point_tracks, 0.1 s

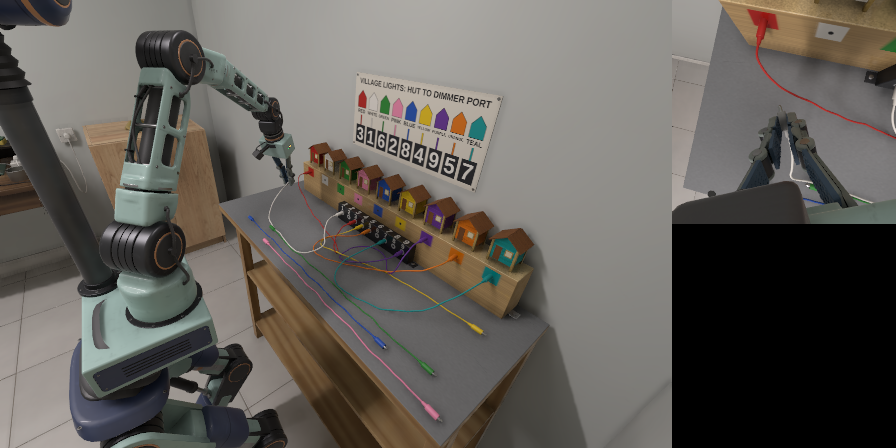R -175 -165 1138, 13 64 76, 91 23 -35, 11. Base. Camera 598, 2 -85 -53
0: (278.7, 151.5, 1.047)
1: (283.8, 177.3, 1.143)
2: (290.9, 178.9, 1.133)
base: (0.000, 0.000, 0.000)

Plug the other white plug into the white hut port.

0: (285.6, 151.5, 1.049)
1: (293.1, 177.8, 1.142)
2: (297.4, 179.0, 1.133)
